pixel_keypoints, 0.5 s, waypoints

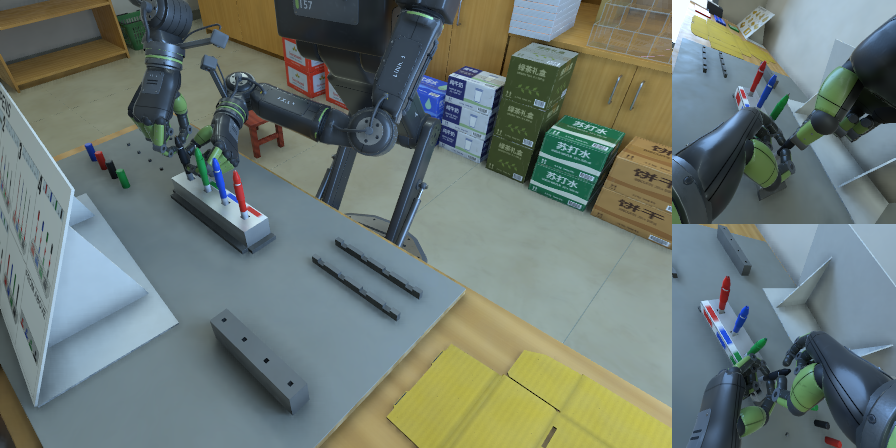R -285 -135 803, 6 72 69, -27 68 -68, 7, tips 18 31 106, 19 62 108, 6 44 66, -10 42 58, -22 40 52. L -282 -100 829, -72 67 -15, -60 -51 61, 1, tips 19 -35 106, 18 -56 108, 6 -46 62, -10 -43 55, -22 -42 51. Base. Camera 1361, -3 -75 -66

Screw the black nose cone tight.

R321294496341380499344394494t500500500i500501500m500499506r500499504l501499504 L397357499347416498350421502t502489494i503512492m500501500r500500500l501501500 B500500500
